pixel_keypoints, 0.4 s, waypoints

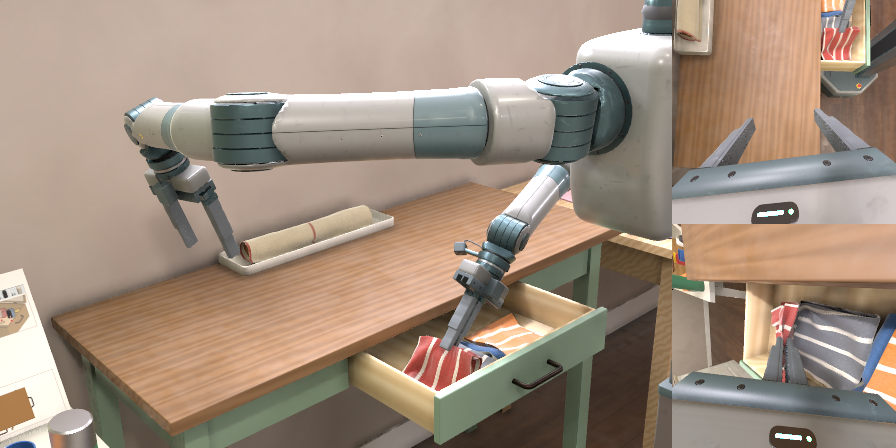R 228 245 1609, -49 86 -14, 60 45 66, 5. L -232 37 1472, 31 80 52, 74 14 -66, 110. Base. Camera 1622, -4 -94 -34

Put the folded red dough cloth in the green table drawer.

R657611527626682526630687524 L348449500 B500500500
